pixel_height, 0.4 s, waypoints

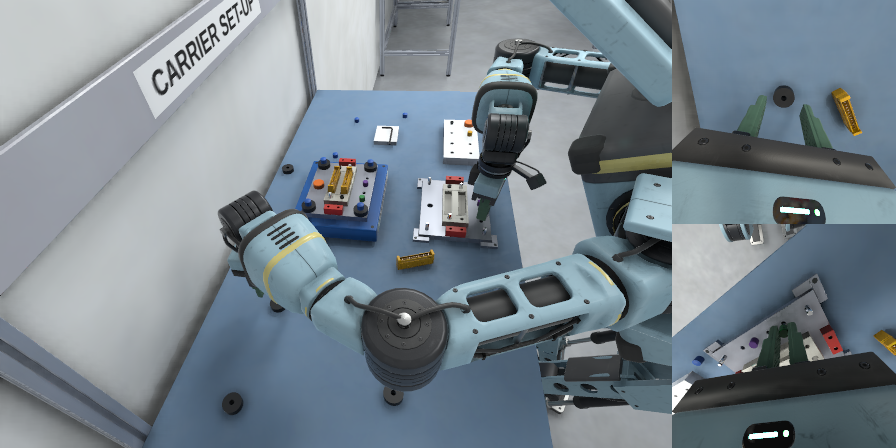R 283 625 624, 0 100 0, -52 0 -85, 12. L -178 620 431, 0 100 0, 98 0 -20, 48. Base. Camera 670, -6 71 70, 100 9 0

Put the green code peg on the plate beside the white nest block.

R482214036500501500488 L273291050499500501500 B500500500
